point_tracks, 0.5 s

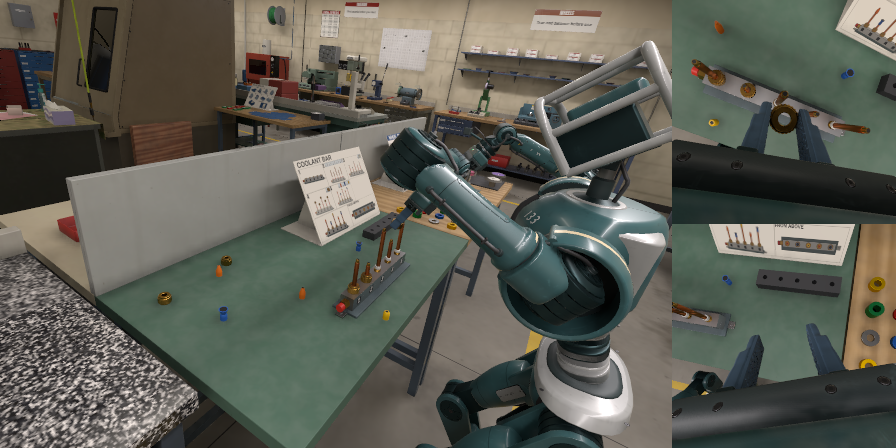R 402 -166 1235, -68 60 43, 22 -40 89, 50. L 165 -6 959, -55 65 52, 40 -34 85, 29. Base. Camera 586, 10 -90 -42
0: (480.5, 151.6, 1.183)
1: (451.7, 178.1, 1.203)
2: (450.2, 172.5, 1.266)
10: (426.8, 189.6, 0.896)
11: (398.6, 217.9, 0.980)
12: (394.0, 224.0, 0.938)
base: (0.000, 0.000, 0.000)

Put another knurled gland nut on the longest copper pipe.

0: (480.5, 151.7, 1.183)
1: (451.8, 178.2, 1.203)
2: (450.3, 172.5, 1.266)
10: (416.2, 189.4, 0.905)
11: (387.6, 219.1, 0.976)
12: (385.6, 221.6, 0.959)
